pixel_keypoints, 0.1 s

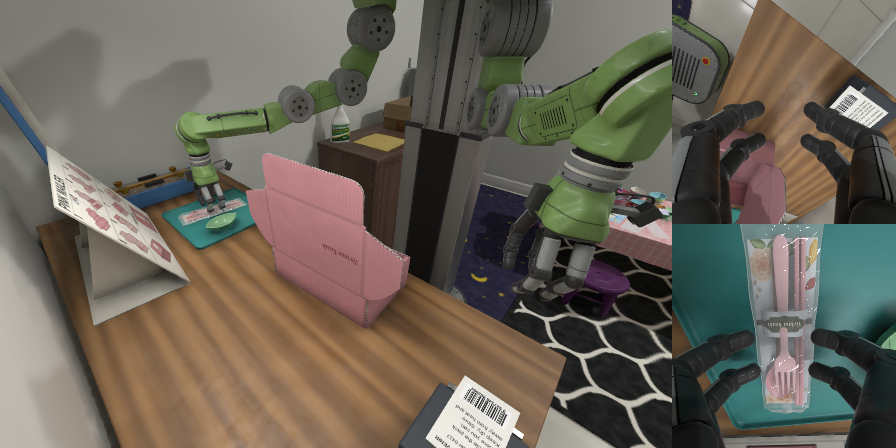R -407 -58 999, 0 84 54, 63 42 -66, 50, tips 18 -34 137, 18 32 136, -18 32 136, -18 -32 136. L 275 74 435, -11 83 55, -23 52 -82, 37, tips 18 26 146, 18 -27 146, -18 -27 147, -18 26 146. Base. Camera 1287, -1 -84 -54

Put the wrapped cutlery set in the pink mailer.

R367421501371466504380479497t500497498i500504499m500504499r500496499 L734467500696598496683556504t500500500i500500500m500500500r500500500 B500500500
